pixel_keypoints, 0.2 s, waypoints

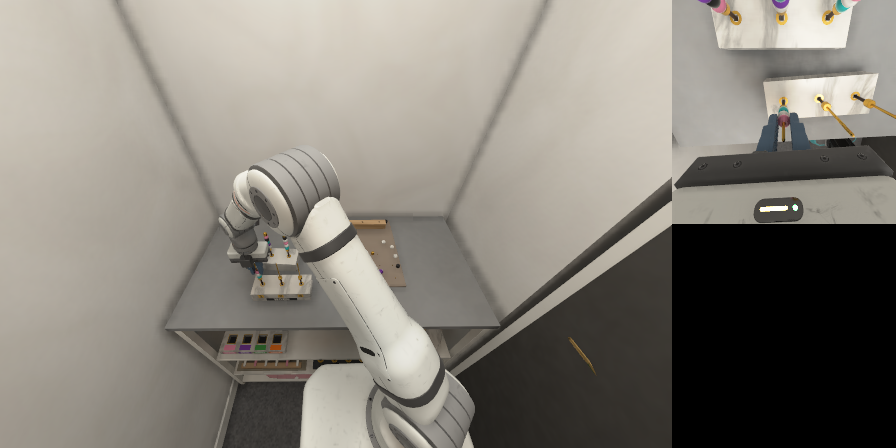R -265 155 753, 0 72 69, 100 -2 2, 15. Base. Camera 1617, 0 -72 -69

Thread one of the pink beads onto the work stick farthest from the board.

R411533500413568500427567500 B500500500
